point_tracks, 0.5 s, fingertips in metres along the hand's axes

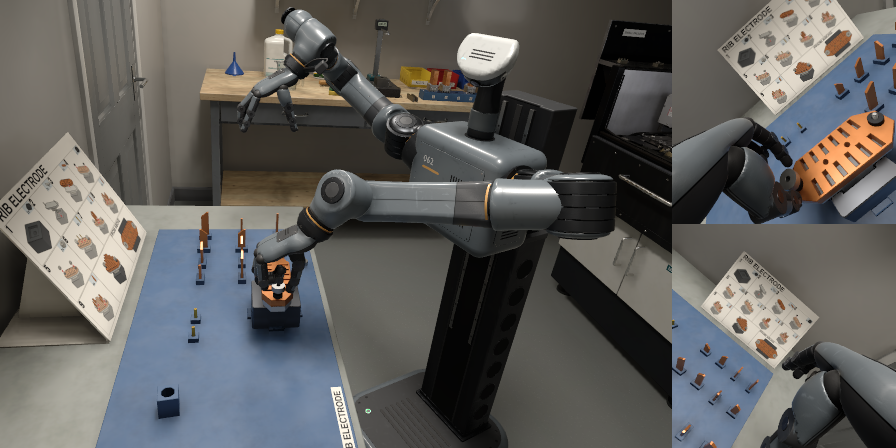R -158 -231 1182, -9 89 45, -97 2 -24, 96, tips 17 -13 122, 29 106 123, 6 107 125, -18 107 121. L -108 112 915, -8 89 46, 99 2 12, 17, tips 17 -23 124, 26 -69 125, 6 -43 74, -13 -40 66. Base. Camera 650, 9 -89 -45
0: (269.5, 72.9, 1.128)
1: (292.3, 125.5, 1.196)
2: (242.9, 124.3, 1.168)
3 thumb: (0.017, -0.013, 0.122)
4 index: (0.029, 0.106, 0.123)
5 middle: (0.006, 0.107, 0.125)
6 ring: (-0.018, 0.107, 0.121)
10: (277.6, 226.6, 0.860)
11: (286.1, 284.7, 0.917)
12: (265.9, 284.6, 0.913)
13 thumb: (0.017, -0.023, 0.124)
14 index: (0.026, -0.069, 0.125)
15 middle: (0.006, -0.043, 0.074)
16 ring: (-0.013, -0.040, 0.066)
base: (0.000, 0.000, 0.000)

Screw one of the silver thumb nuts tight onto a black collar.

0: (269.1, 73.0, 1.129)
1: (291.9, 125.6, 1.197)
2: (242.6, 124.4, 1.169)
10: (279.6, 227.0, 0.861)
11: (282.0, 280.3, 0.930)
12: (272.8, 290.4, 0.899)
14 index: (0.025, -0.069, 0.125)
16 ring: (-0.013, -0.041, 0.066)
